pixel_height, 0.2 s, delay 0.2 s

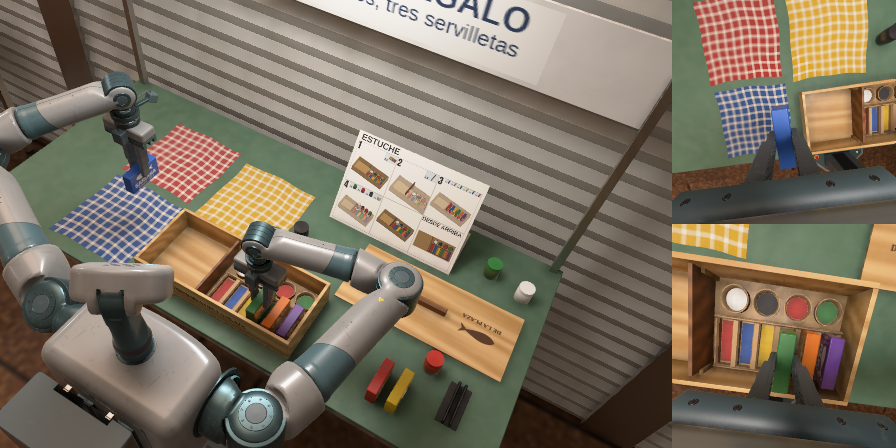R -94 1302 810, 0 100 0, 87 0 -49, 27. L -443 1123 1097, 0 100 0, 87 0 -49, 27. Base. Camera 1390, 6 77 64, 100 -8 0

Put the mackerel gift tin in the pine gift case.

R261302071500500500493 L139167267500500500493 B500500500
